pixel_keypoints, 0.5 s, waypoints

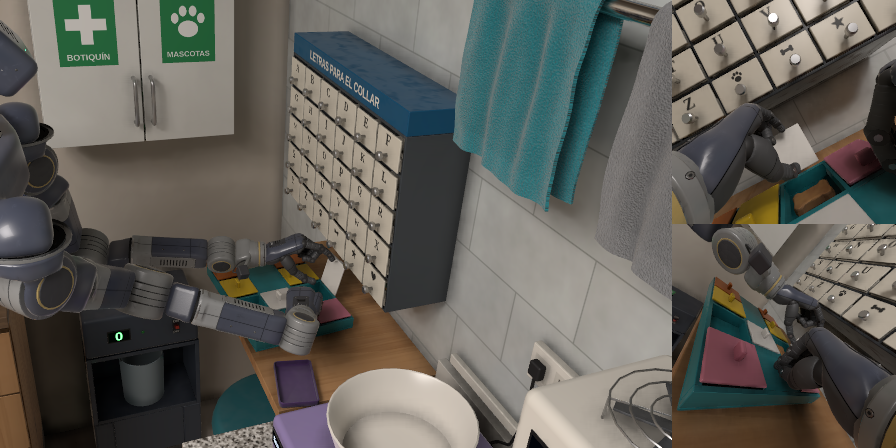R -86 210 1579, 1 48 88, -1 -88 48, 0, tips 14 49 121, 22 51 126, 4 50 125, -12 47 122, -27 49 109. L -37 106 1668, 76 56 33, -63 75 19, 37, tips 15 -11 125, 15 -82 125, 6 -44 75, -10 -40 67, -21 -39 60. Camera 965, 7 -88 -47

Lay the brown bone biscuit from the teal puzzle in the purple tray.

R458610503460648502460636503t502499501i498492498m500497499r500500500l500500500 L449525489466586500487570499t500499500i500500500m500500500l501500499
